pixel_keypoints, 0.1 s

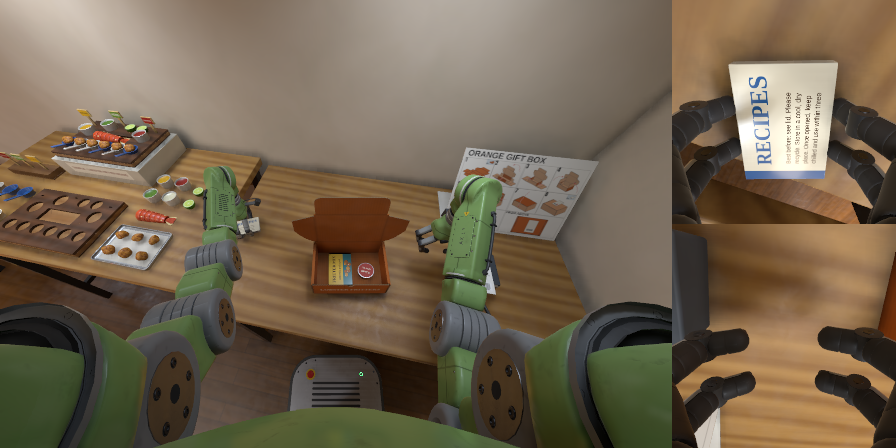R 314 76 723, -5 58 81, -100 -3 -4, 45, tips 18 -31 130, 18 31 130, -18 31 130, -18 -30 131. L -358 10 896, 0 59 81, 25 78 -57, 67, tips 18 41 144, 18 -42 143, -18 -41 142, -18 42 141. Base. Head 0 54. Camera 1609, 0 -58 -82

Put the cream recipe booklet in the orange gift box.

R613502500607534500585533500t500500500i500500500m500500500r500499500 L396466474408507482408486472t500490498i500515497m500514497r500485501 B500500500
